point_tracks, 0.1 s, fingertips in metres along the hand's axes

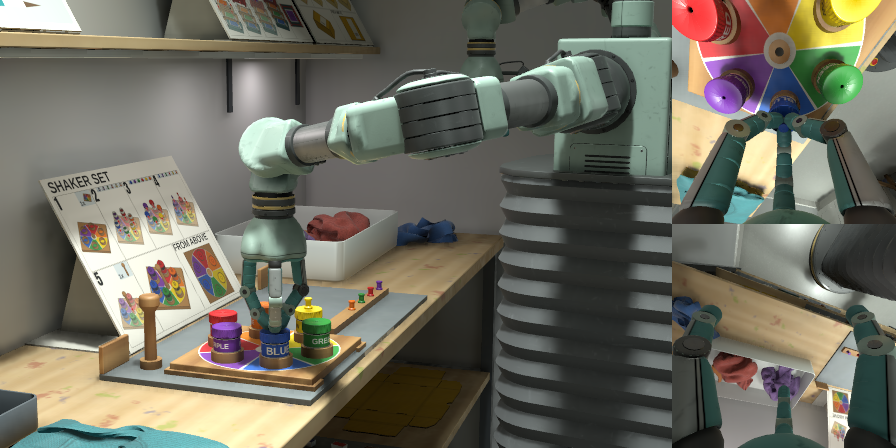R 303 -203 2087, 0 99 16, -50 14 -86, 142, tips 0 -82 147, 71 41 147, -71 41 147. L -86 136 1381, 0 99 17, 82 -9 57, 3, tips 0 9 145, 8 -5 145, -9 -5 145. Base. Camera 447, 0 -99 -16
0: (479.8, 69.4, 2.068)
1: (492.3, 124.7, 2.157)
2: (463.6, 129.1, 2.018)
3 thumb: (0.000, -0.082, 0.147)
4 index: (0.071, 0.041, 0.147)
5 middle: (-0.071, 0.041, 0.147)
10: (272.9, 235.5, 1.361)
11: (280.7, 318.8, 1.387)
12: (266.4, 321.3, 1.374)
13 thumb: (0.000, 0.009, 0.145)
14 index: (0.008, -0.005, 0.145)
15 middle: (-0.009, -0.005, 0.145)
base: (0.000, 0.000, 0.000)

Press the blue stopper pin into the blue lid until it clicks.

0: (479.6, 69.4, 2.068)
1: (492.1, 124.7, 2.157)
2: (463.4, 129.1, 2.018)
10: (272.9, 235.5, 1.360)
11: (280.0, 319.0, 1.386)
12: (267.8, 321.2, 1.374)
13 thumb: (0.000, -0.002, 0.139)
14 index: (-0.006, 0.005, 0.136)
15 middle: (0.006, 0.004, 0.136)
